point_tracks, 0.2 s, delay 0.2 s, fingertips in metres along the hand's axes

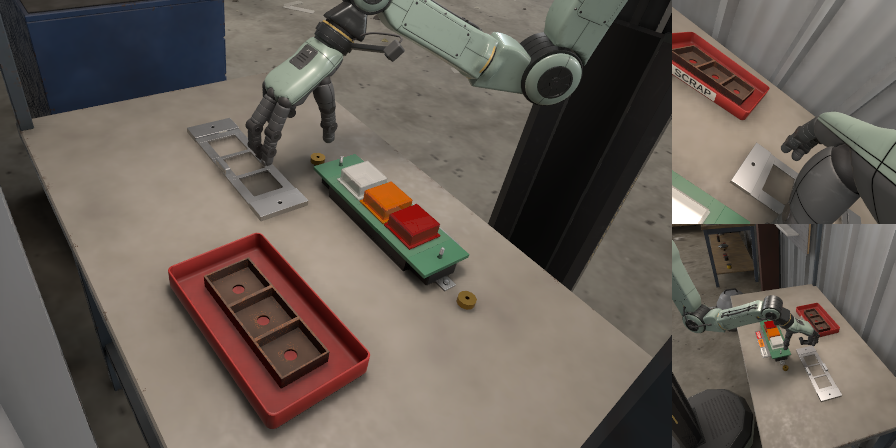R -65 -135 914, -9 76 65, -82 31 -48, 107, tips 19 -7 149, 31 119 150, 8 119 150, -13 48 80. Base. Camera 597, 10 -75 -65
0: (299.9, 74.9, 0.836)
1: (327.8, 133.1, 0.944)
2: (262.6, 151.4, 0.883)
3 thumb: (0.019, -0.007, 0.149)
4 index: (0.031, 0.119, 0.150)
5 middle: (0.008, 0.119, 0.150)
6 ring: (-0.013, 0.048, 0.080)
base: (0.000, 0.000, 0.000)

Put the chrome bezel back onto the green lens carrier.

0: (249.2, 60.8, 0.866)
1: (281.3, 118.5, 0.975)
2: (215.3, 135.1, 0.914)
5 middle: (0.008, 0.120, 0.150)
6 ring: (-0.013, 0.049, 0.079)
